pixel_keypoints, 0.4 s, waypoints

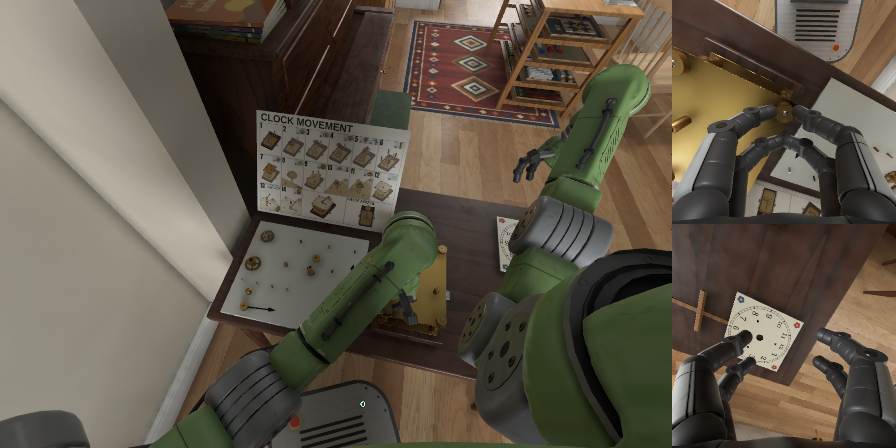R 486 -84 714, 0 57 82, -21 -80 55, 69, tips 18 -43 146, 18 43 147, -18 43 147, -18 -43 147. L 111 170 651, 0 57 82, -98 17 -12, 14, tips 19 15 145, 18 -15 145, -18 -5 142, -18 5 142. Base. Camera 746, 0 -57 -82

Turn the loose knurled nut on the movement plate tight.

R728391500708470497685426502i500500500m500500500r500500500 L566583494552611505560619487t500482492i500526487m500515492r500485492 B500500500
